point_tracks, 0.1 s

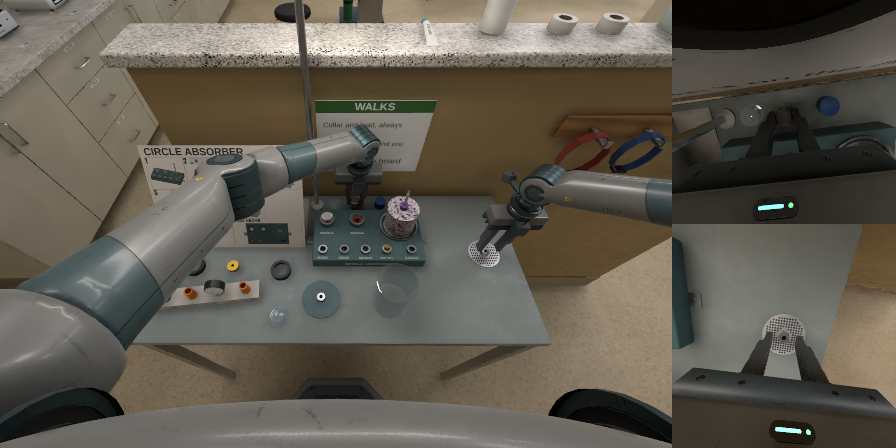R 440 64 815, 0 57 82, 100 0 0, 42. L 62 -78 920, 0 45 89, 100 0 1, 31. Base. Head 0 55. Camera 749, 0 -57 -82
0: (509.5, 221.2, 0.717)
1: (477.5, 245.2, 0.815)
2: (499.2, 245.2, 0.815)
10: (356.8, 176.9, 0.813)
11: (362.0, 199.0, 0.921)
12: (346.2, 199.0, 0.920)
base: (0.000, 0.000, 0.000)
head: (0.002, 0.959)

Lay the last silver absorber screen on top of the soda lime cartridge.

0: (509.5, 221.2, 0.716)
1: (477.5, 245.1, 0.815)
2: (499.2, 245.2, 0.815)
10: (356.1, 167.7, 0.760)
11: (361.6, 192.3, 0.867)
12: (345.1, 192.3, 0.867)
